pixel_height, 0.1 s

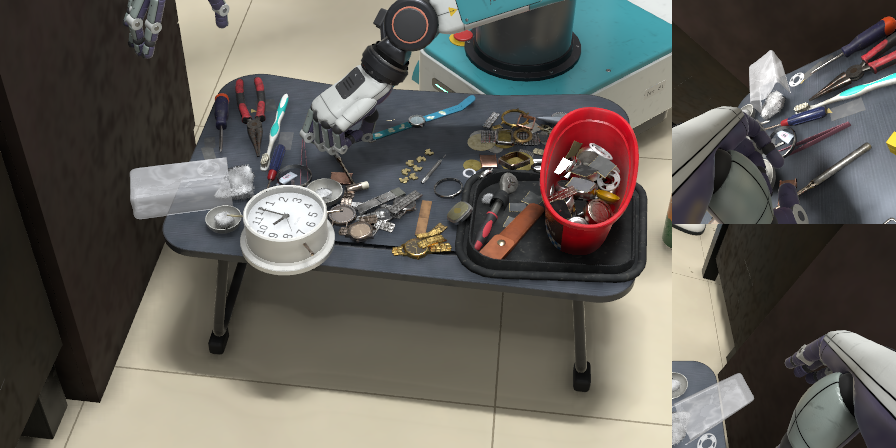R -227 751 1185, 0 100 0, -81 0 -58, 93, tips 15 -10 122, 21 103 119, 4 105 123, -13 105 119, -28 101 98. L -31 947 1181, 0 100 0, 94 0 34, 4, tips 18 -31 104, 18 -65 105, 6 -36 87, -8 -31 78, -18 -32 70. Camera 984, -3 68 73, 100 4 0

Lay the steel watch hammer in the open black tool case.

R182033232 L340155025500500500501t500500500i500500500m500500500r500500499l501500501
